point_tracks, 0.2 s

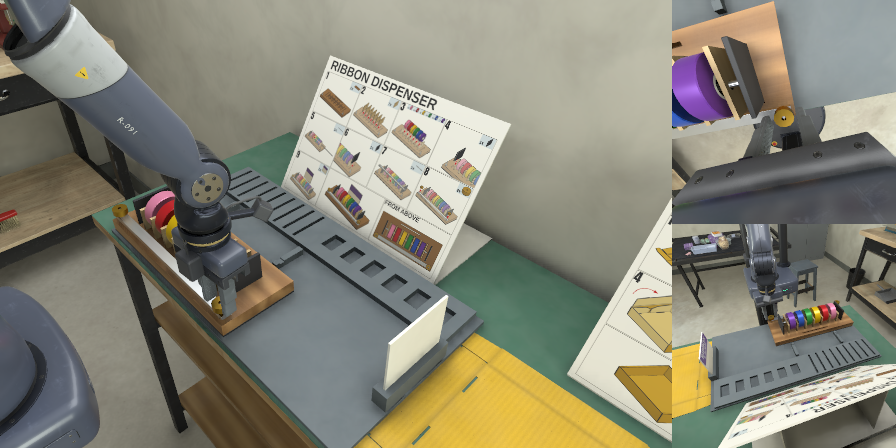R -177 113 768, -1 78 62, 75 42 -51, 35. Base. Camera 637, 1 -79 -61
0: (206.6, 237.2, 0.694)
1: (206.8, 289.2, 0.783)
2: (230.0, 307.2, 0.754)
base: (0.000, 0.000, 0.000)

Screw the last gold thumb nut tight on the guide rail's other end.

0: (206.6, 238.1, 0.695)
1: (201.6, 295.6, 0.774)
2: (235.6, 302.2, 0.764)
